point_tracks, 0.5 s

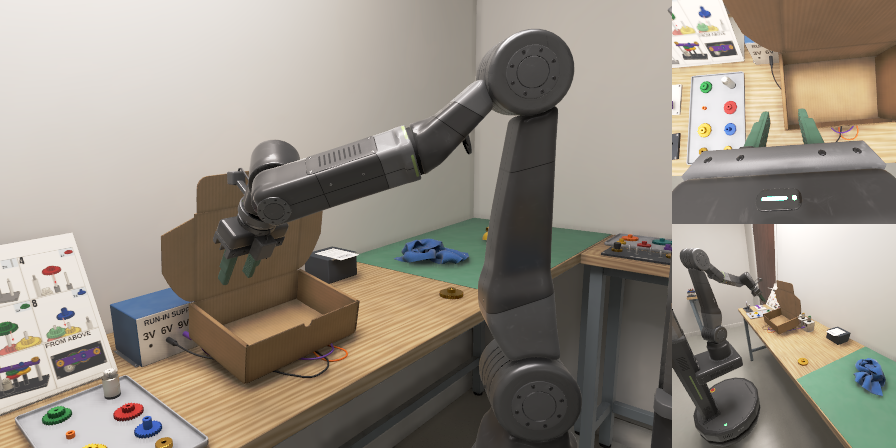R -173 86 888, -37 74 57, 71 -18 69, 40. Base. Camera 476, -4 -98 -20
0: (255.0, 221.1, 0.820)
1: (221.1, 276.2, 0.867)
2: (250.1, 267.8, 0.908)
base: (0.000, 0.000, 0.000)

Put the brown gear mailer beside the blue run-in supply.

0: (254.1, 221.4, 0.820)
1: (220.3, 276.4, 0.867)
2: (249.3, 268.0, 0.909)
